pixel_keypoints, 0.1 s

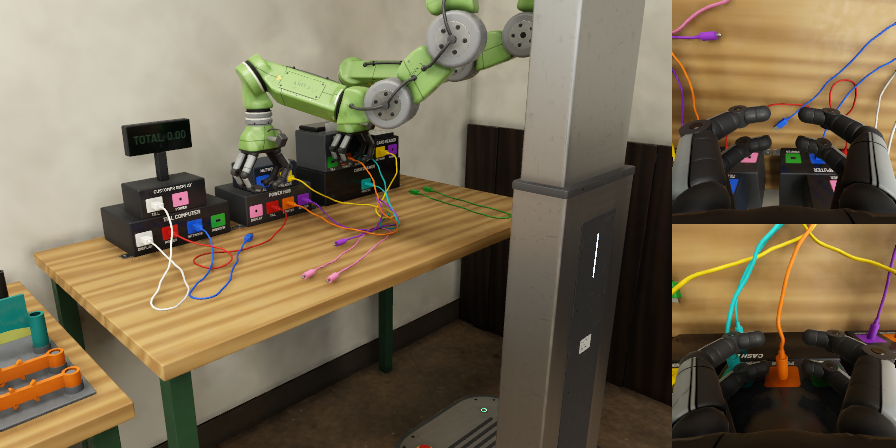R 50 -175 1691, 2 95 32, -75 22 -63, 36, tips 18 -26 131, 18 26 131, -18 26 131, -18 -24 130. L -166 -78 1330, 2 95 31, -75 22 -62, 27, tips 18 21 131, 18 -21 131, -18 -21 131, -18 21 131. Base. Camera 477, -2 -95 -31

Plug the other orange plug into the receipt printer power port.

R518343498524404496512407500t500500500i500500500m500500500r500492502 L424370501418450499436445502t500501500i500500500m500499500r500501500
